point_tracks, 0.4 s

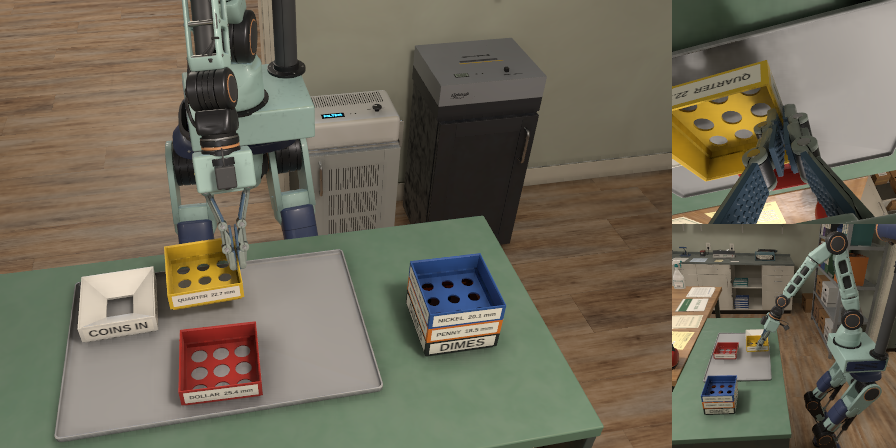R -168 56 1157, 10 96 26, 97 -15 18, 2. Base. Camera 864, 1 -77 -64
0: (225.7, 187.2, 1.126)
1: (229.3, 257.1, 1.155)
2: (242.1, 255.1, 1.159)
base: (0.000, 0.000, 0.000)

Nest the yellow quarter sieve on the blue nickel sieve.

0: (268.0, 164.6, 1.084)
1: (270.8, 237.7, 1.113)
2: (283.2, 235.8, 1.117)
